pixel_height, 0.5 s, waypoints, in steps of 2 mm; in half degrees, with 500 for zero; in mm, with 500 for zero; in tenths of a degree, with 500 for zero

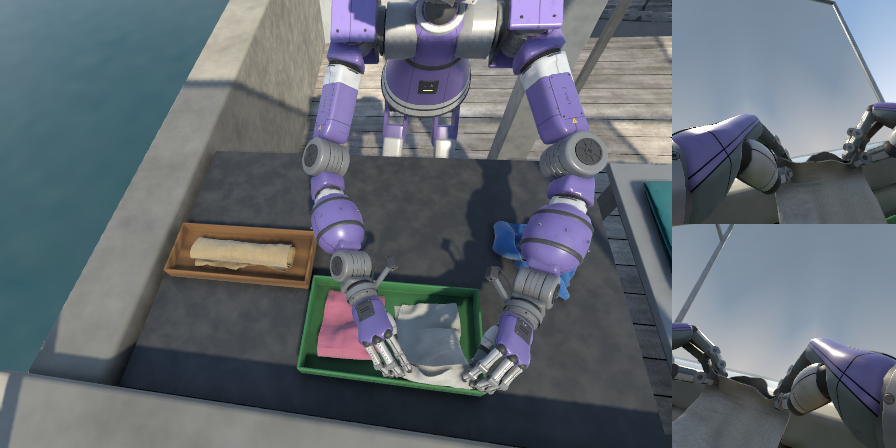R 52 700 119, 46 50 -73, -9 -80 -60, 0, tips 14 40 125, 20 49 125, 5 52 126, -13 47 122. L 167 701 102, -70 47 -53, 9 80 60, 0, tips 16 -46 121, 22 -58 126, 4 -56 125, -13 -51 122. Base. Camera 1647, -9 85 52, 99 11 0

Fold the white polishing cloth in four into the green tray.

R402362468513500498500t505532485i498483491m500490495r500501500 L468371467513498495500t503482491i498517493m501507497r500499500
